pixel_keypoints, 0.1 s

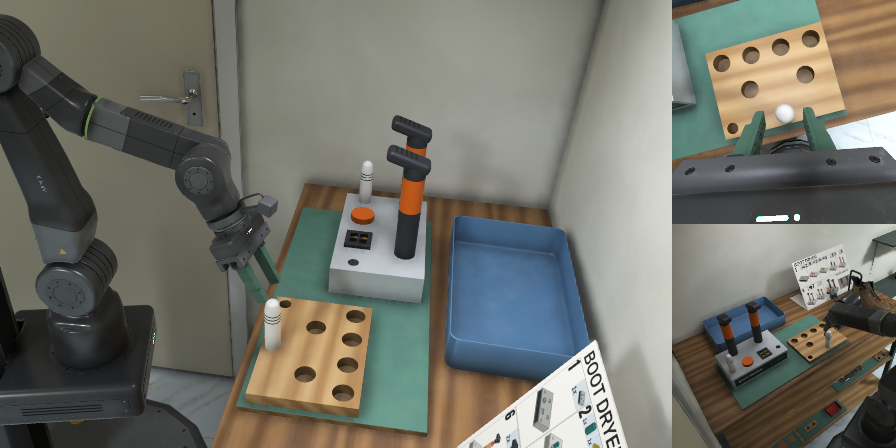R -118 106 1111, 41 83 37, -31 51 -80, 44. Base. Camera 1673, 5 -83 -55

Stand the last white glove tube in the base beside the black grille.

R399509503 B500500500
